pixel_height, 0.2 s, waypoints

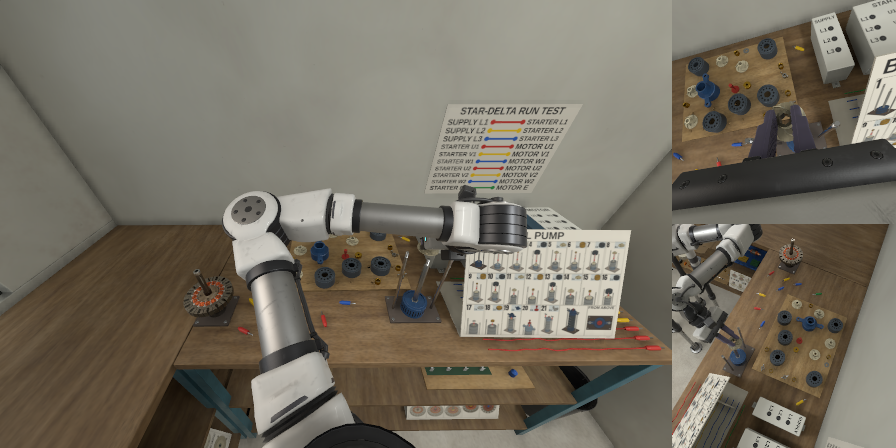R 231 359 412, -1 72 69, 100 1 1, 18. Base. Camera 624, 0 59 80, 100 0 0

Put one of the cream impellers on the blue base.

R434246261499500500491 B500500500
